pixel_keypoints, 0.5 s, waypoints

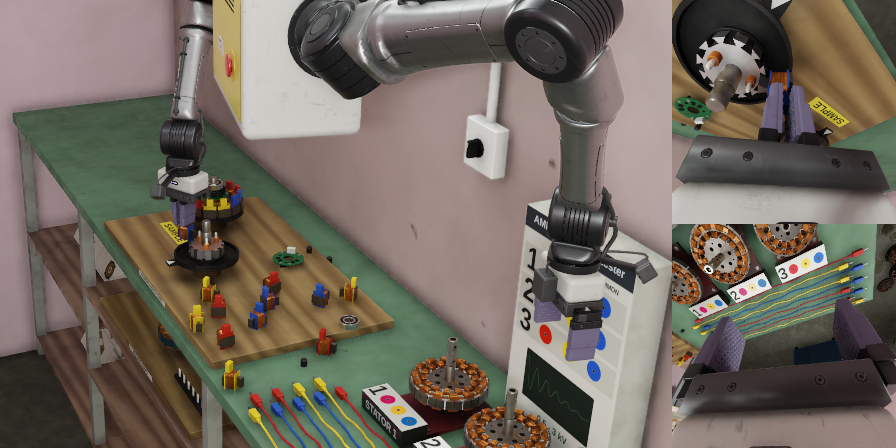R 310 146 1525, -4 91 42, 24 41 -88, 94. L -313 -13 2311, -3 91 41, -84 -25 48, 7. Base. Camera 1893, 4 -91 -42

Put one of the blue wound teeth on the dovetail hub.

R736541500 L347416502345495501352498503
